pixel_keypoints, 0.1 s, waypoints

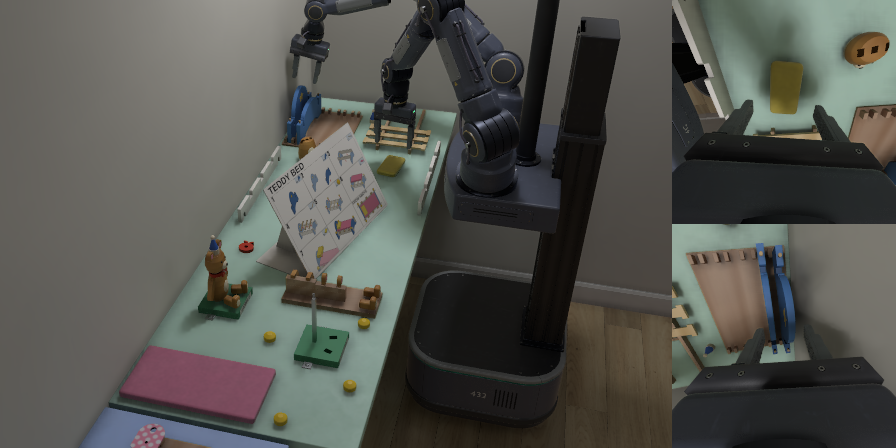R -95 -457 2445, -17 79 59, -95 -29 11, 56. L 167 -241 2289, 0 82 57, -91 -23 33, 87. Base. Camera 1191, 0 -82 -57

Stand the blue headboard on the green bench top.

R474226500480284500457274500 L558319500539370500573380500 B500500500
